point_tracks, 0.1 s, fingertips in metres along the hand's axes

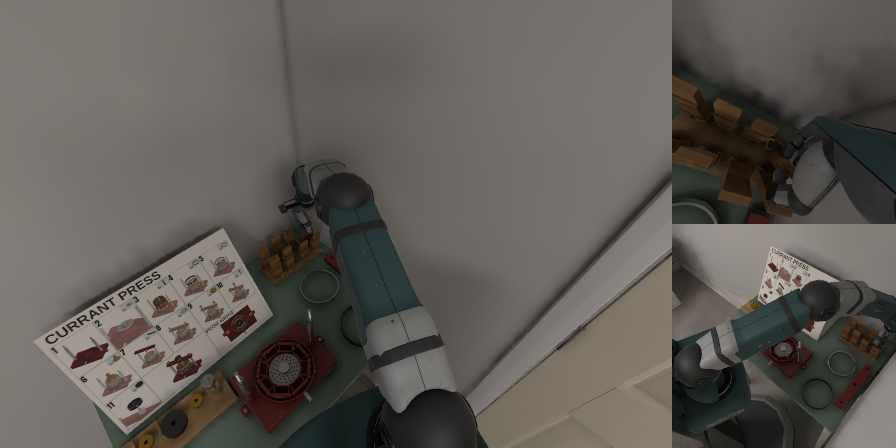R -95 32 1060, 22 89 40, -40 -29 87, 9, tips 17 30 106, 18 64 107, 6 43 73. Base. Camera 875, 0 -69 -72
0: (296.0, 199.0, 1.012)
1: (307.3, 234.1, 1.048)
2: (304.5, 231.3, 1.073)
3 thumb: (0.017, 0.030, 0.106)
4 index: (0.018, 0.064, 0.107)
5 middle: (0.006, 0.043, 0.073)
base: (0.000, 0.000, 0.000)

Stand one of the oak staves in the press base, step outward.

0: (296.0, 198.0, 1.015)
1: (307.4, 232.9, 1.052)
2: (304.6, 230.2, 1.076)
3 thumb: (0.017, 0.030, 0.107)
4 index: (0.018, 0.064, 0.108)
5 middle: (0.006, 0.043, 0.075)
